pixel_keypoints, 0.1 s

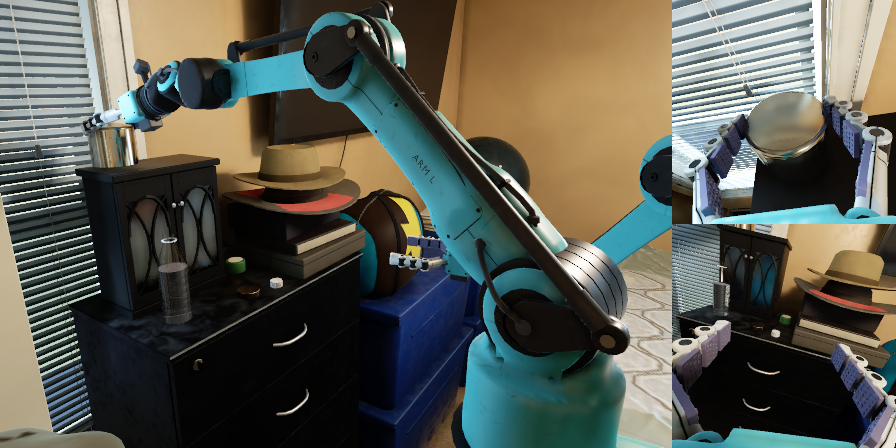R 141 55 1019, -90 -12 41, 43 -26 87, 116. L -489 -209 995, -80 19 57, 53 -24 81, 92. Camera 498, 0 -96 -29

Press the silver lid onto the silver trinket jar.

R616547500 L305331501296356496253361506
